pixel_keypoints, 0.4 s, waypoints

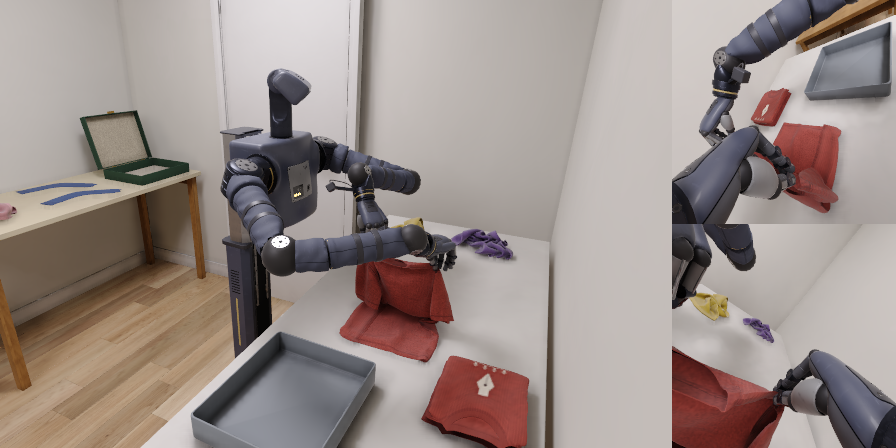R 282 115 1220, 24 75 62, 61 -61 50, 0, tips 16 42 126, 22 52 126, 9 51 127, -13 47 122, -28 49 110. L 93 67 1299, -2 93 36, -37 -34 87, 0, tips 15 -36 125, 21 -49 125, 8 -50 127, -13 -47 121, -27 -49 109. Base. Camera 742, 2 -93 -36

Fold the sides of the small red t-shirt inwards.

R600499542602548538605542537t503537482i496480491m496487493r500501500l500500500 L541465540536517540539521540t504464483i498518492m497511494r500499501l500500500 B500500500
